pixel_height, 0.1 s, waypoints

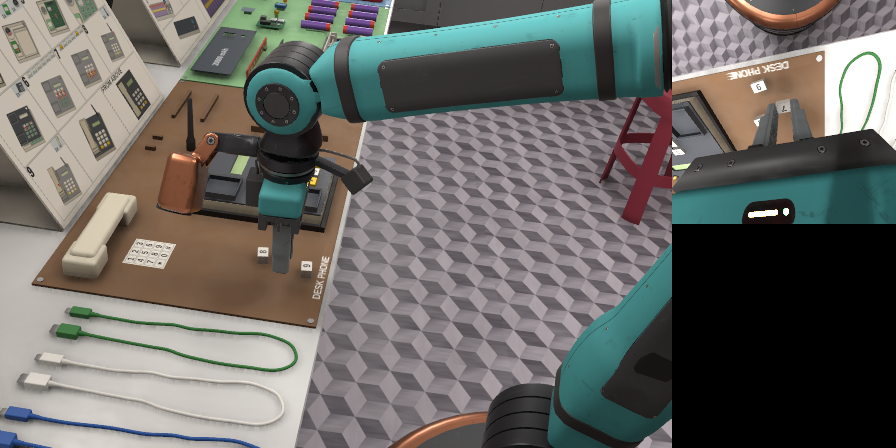R -18 588 774, 0 100 -1, -9 -1 -100, 19. Camera 635, 5 57 82, 100 -8 0

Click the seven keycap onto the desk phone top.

R287217067501500500481
